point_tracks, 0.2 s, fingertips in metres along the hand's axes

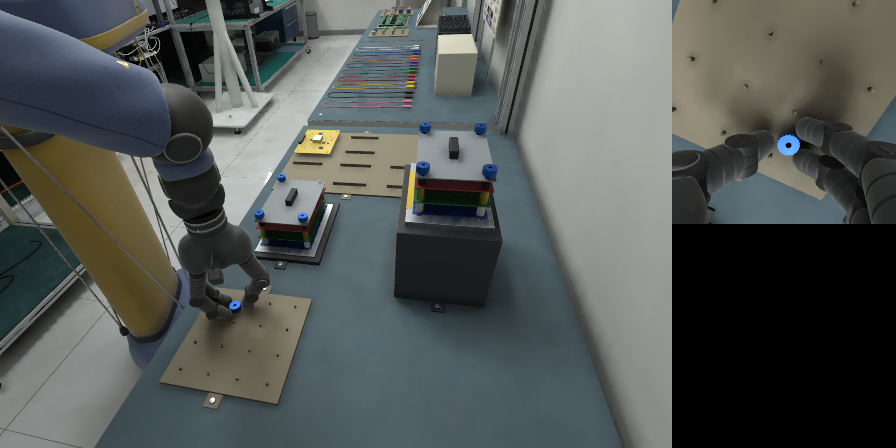R -182 141 666, 7 78 63, -97 18 -13, 17, tips 0 -20 177, 15 20 178, -15 19 178. Base. Camera 538, -7 -78 -62
0: (217.2, 252.9, 0.591)
1: (245.0, 298.7, 0.668)
2: (224.6, 303.0, 0.664)
3 thumb: (0.000, -0.020, 0.177)
4 index: (0.015, 0.020, 0.178)
5 middle: (-0.015, 0.019, 0.178)
base: (0.000, 0.000, 0.000)

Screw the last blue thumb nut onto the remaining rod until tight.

0: (217.2, 252.9, 0.591)
1: (242.5, 299.2, 0.668)
2: (227.2, 302.4, 0.664)
3 thumb: (0.000, -0.015, 0.177)
4 index: (0.015, 0.015, 0.178)
5 middle: (-0.015, 0.014, 0.178)
